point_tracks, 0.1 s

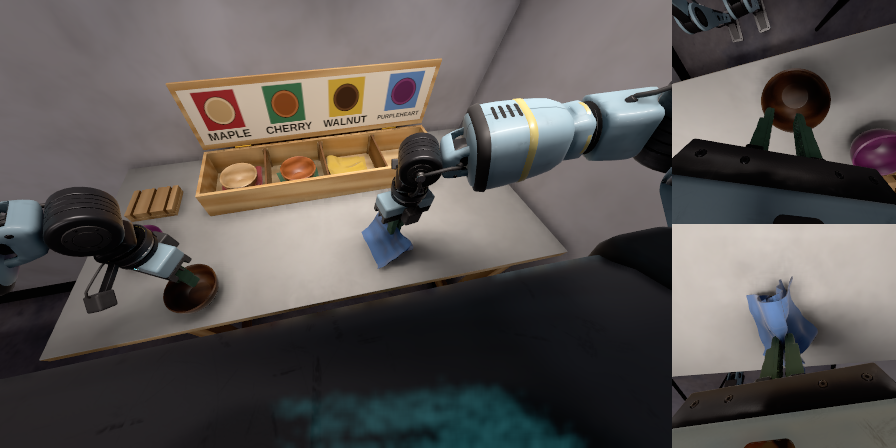R 144 10 556, 1 57 82, 94 -27 18, 6. L -316 114 468, 7 56 82, -96 -18 20, 28. Base. Head -12 55. Camera 550, 0 -57 -82
0: (405.2, 194.4, 0.458)
1: (388.4, 228.5, 0.554)
2: (397.6, 225.6, 0.559)
10: (138.1, 251.0, 0.369)
11: (174.4, 274.9, 0.473)
12: (193.3, 280.1, 0.463)
base: (0.000, 0.000, 0.000)
head: (-0.201, 0.967)

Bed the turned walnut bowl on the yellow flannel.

0: (406.5, 190.7, 0.449)
1: (389.5, 226.0, 0.545)
2: (398.5, 223.2, 0.550)
10: (127.1, 254.2, 0.366)
11: (166.2, 278.8, 0.468)
12: (186.7, 280.8, 0.462)
